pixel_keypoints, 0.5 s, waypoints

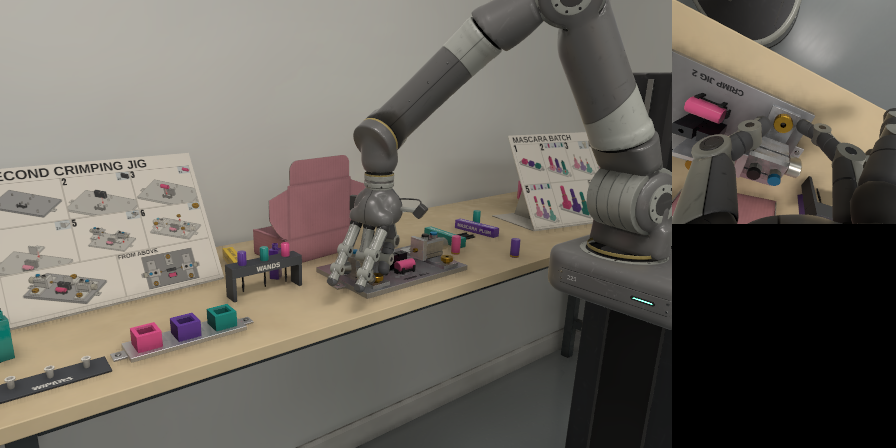R 86 95 1103, 0 96 27, -54 23 -81, 35, tips 0 -30 176, 30 125 157, 0 28 178, -30 124 157. Base. Camera 1283, 0 -96 -27

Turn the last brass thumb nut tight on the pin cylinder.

R541484502544563496535572507t500508499i500499500m500493500r500500501 B500500500
